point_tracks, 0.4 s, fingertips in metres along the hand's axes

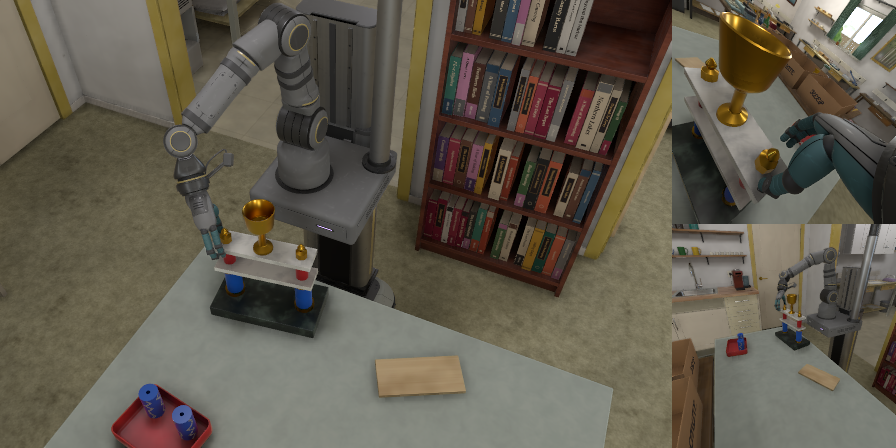R -238 35 1266, 22 65 73, 12 72 -68, 55, tips 13 6 104, 17 73 105, 3 74 105. Base. Camera 1954, 0 -69 -73
0: (197.1, 200.5, 1.179)
1: (219.4, 226.9, 1.292)
2: (219.2, 254.0, 1.241)
3 thumb: (0.013, 0.006, 0.104)
4 index: (0.017, 0.073, 0.105)
5 middle: (0.003, 0.074, 0.105)
base: (0.000, 0.000, 0.000)

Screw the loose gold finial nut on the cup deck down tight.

0: (204.2, 201.1, 1.177)
1: (225.9, 227.4, 1.290)
2: (226.0, 254.6, 1.239)
3 thumb: (0.013, 0.006, 0.105)
4 index: (0.017, 0.074, 0.105)
